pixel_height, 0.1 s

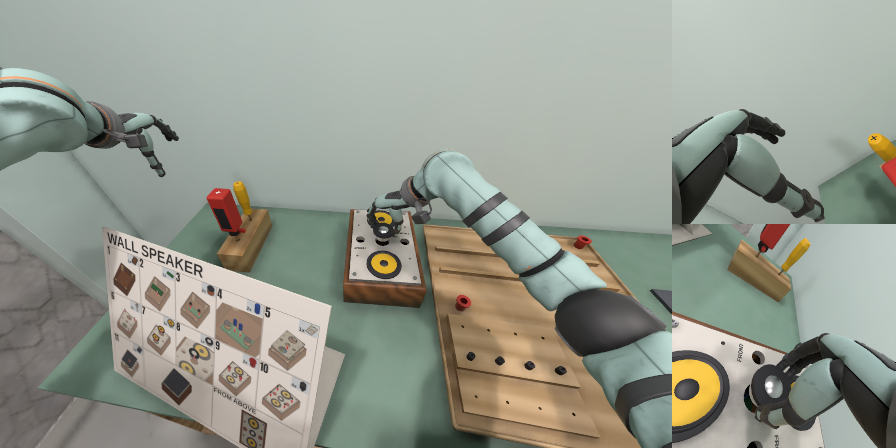R 102 393 420, 0 100 0, -78 0 63, 43, tips 13 10 105, 18 66 105, 3 64 105. L -358 206 461, -2 93 38, 5 38 -92, 81, tips 13 8 104, 18 -86 105, 3 -87 105. Base. Head 9 29. Camera 523, -2 67 74, 100 3 0

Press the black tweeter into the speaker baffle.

R383226130500500500485t501512499i499491499m501498500 L165152317t500500500i500500500m500501500 B500500500
